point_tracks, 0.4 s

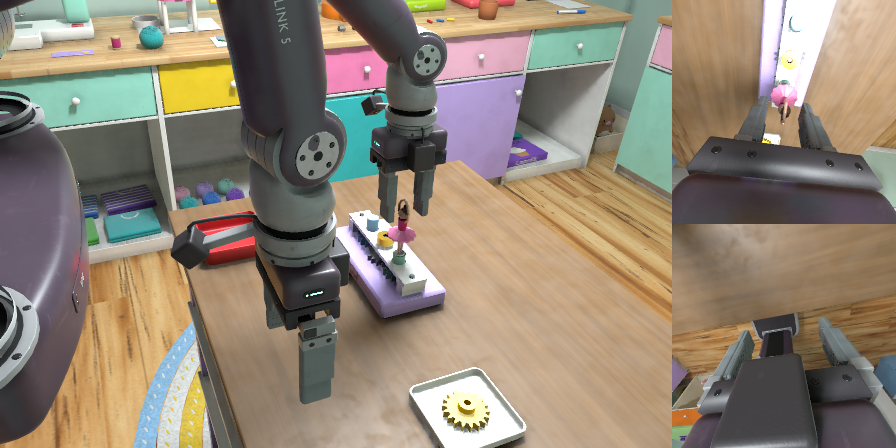R -38 122 568, -3 84 54, 38 51 -77, 94. L 100 -23 854, -1 87 49, 93 -18 33, 44. Base. Camera 594, 3 -84 -54
0: (294.2, 247.6, 0.503)
1: (278.0, 311.4, 0.612)
2: (316.1, 391.2, 0.524)
10: (408.7, 129.5, 0.794)
11: (422.5, 203.6, 0.864)
12: (383.4, 211.1, 0.843)
base: (0.000, 0.000, 0.000)

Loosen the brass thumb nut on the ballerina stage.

0: (294.2, 247.8, 0.503)
1: (278.0, 311.6, 0.612)
2: (316.1, 391.5, 0.524)
10: (406.7, 142.7, 0.807)
11: (421.4, 215.0, 0.875)
12: (382.7, 222.9, 0.854)
